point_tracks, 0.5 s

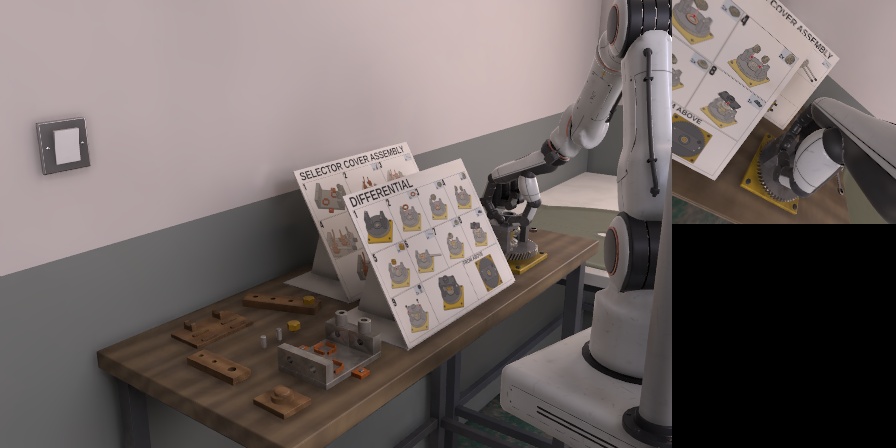R 396 3 1654, -5 94 34, -77 -25 58, 0, tips 24 52 154, 26 80 157, 9 63 99, -14 58 88, -31 58 79. Base. Camera 1457, -2 -96 -29
0: (511.9, 174.8, 1.613)
1: (509.0, 225.4, 1.648)
2: (501.2, 223.2, 1.660)
3: (0.024, 0.052, 0.154)
4: (0.026, 0.080, 0.157)
5: (0.009, 0.063, 0.099)
6: (-0.014, 0.058, 0.088)
7: (-0.031, 0.058, 0.079)
base: (0.000, 0.000, 0.000)

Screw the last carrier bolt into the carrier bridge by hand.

0: (512.0, 175.6, 1.613)
1: (509.9, 226.4, 1.648)
2: (500.5, 223.8, 1.662)
3: (0.017, 0.049, 0.154)
4: (0.033, 0.084, 0.157)
7: (-0.030, 0.058, 0.079)
